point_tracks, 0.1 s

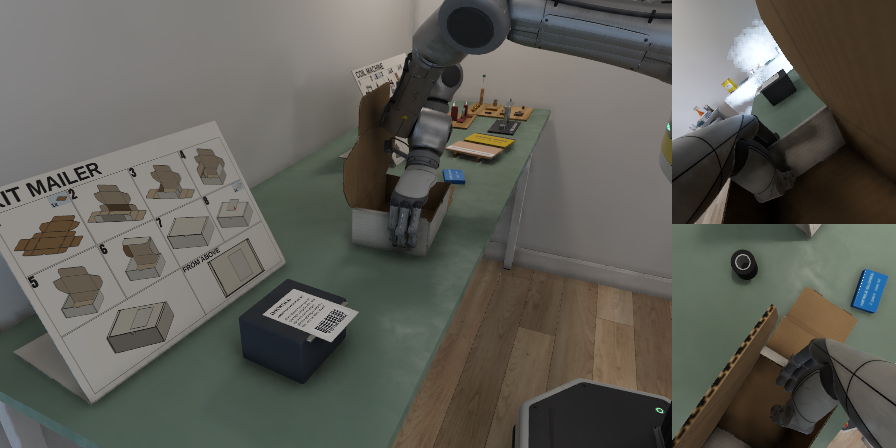R 170 -118 1140, -40 82 -42, 21 53 82, 27, tips 15 29 134, 25 72 135, 7 72 135, -11 73 131. L 132 28 995, -4 94 35, 37 -31 87, 6, tips 17 -41 133, 24 -63 135, 7 -63 134, -11 -63 131. Base. Camera 1282, 0 -89 -45
0: (425.2, 133.6, 1.190)
1: (407.7, 165.6, 1.121)
2: (409.4, 178.0, 1.159)
3: (0.015, 0.029, 0.134)
4: (0.025, 0.072, 0.135)
5: (0.007, 0.072, 0.135)
6: (-0.011, 0.073, 0.131)
10: (405.3, 179.7, 0.953)
11: (401.8, 234.9, 1.007)
12: (398.5, 239.3, 0.984)
13: (0.017, -0.041, 0.133)
14: (0.024, -0.063, 0.135)
15: (0.007, -0.063, 0.134)
16: (-0.011, -0.063, 0.131)
base: (0.000, 0.000, 0.000)

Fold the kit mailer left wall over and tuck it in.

0: (424.9, 139.8, 1.200)
1: (408.1, 169.9, 1.124)
2: (410.1, 185.5, 1.172)
4: (0.030, 0.097, 0.136)
6: (-0.015, 0.095, 0.133)
10: (405.1, 180.8, 0.959)
11: (401.1, 236.5, 1.008)
12: (398.6, 239.7, 0.991)
13: (0.013, -0.043, 0.132)
14: (0.024, -0.058, 0.133)
15: (0.007, -0.061, 0.134)
16: (-0.011, -0.062, 0.131)
